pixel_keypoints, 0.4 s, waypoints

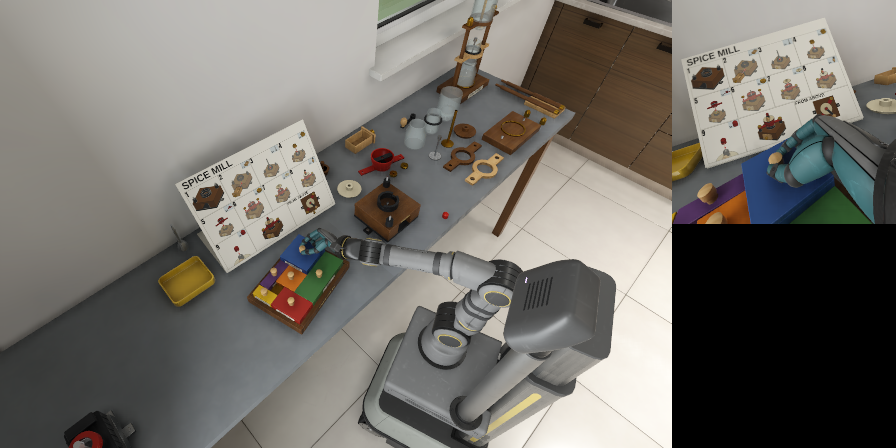R -92 69 1123, -85 44 30, -18 -76 62, 6, tips 13 26 104, 13 52 105, 6 38 52. Base. Camera 1856, -1 -62 -79

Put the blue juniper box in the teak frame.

R502510506468540507467533502t502509498i501492498m500500501 B500500500
